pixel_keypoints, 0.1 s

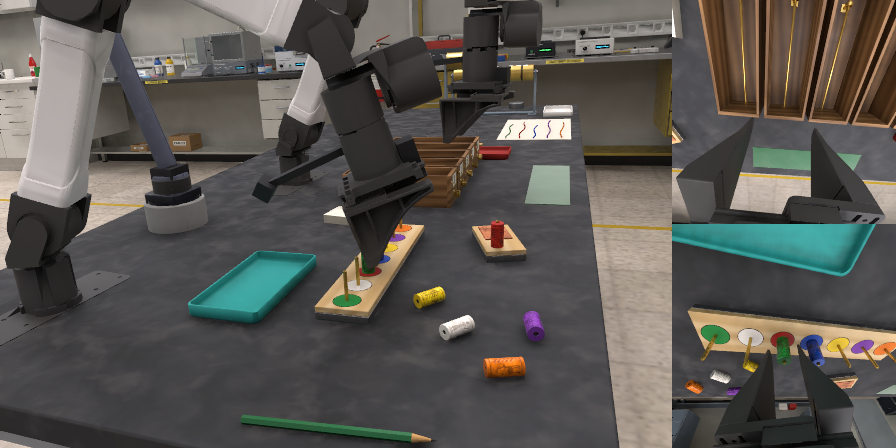R 39 34 682, 37 88 30, -3 -31 95, 34. L 209 -162 1023, 5 95 32, 45 -30 84, 75. Camera 287, -7 -95 -31

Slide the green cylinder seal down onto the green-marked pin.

R496405500535554500532530500 L616259500
